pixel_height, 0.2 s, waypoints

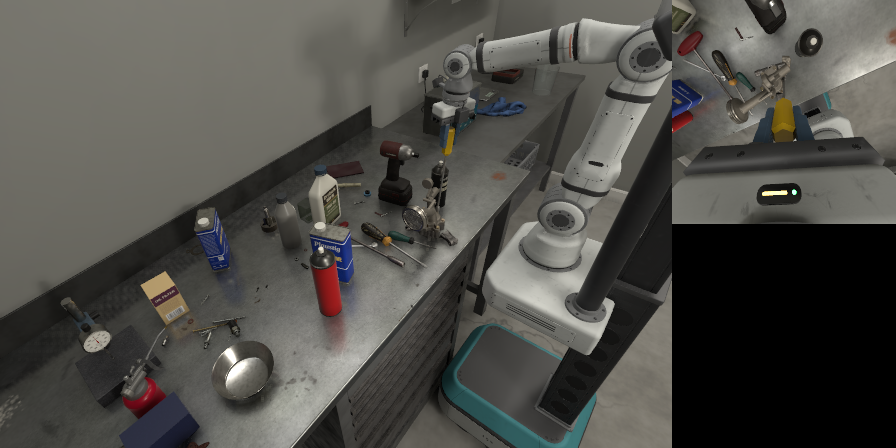R 276 539 982, -4 100 2, 90 3 44, 25. Base. Camera 853, -6 64 77, 100 10 0

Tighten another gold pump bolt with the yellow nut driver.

R447141315500492500490
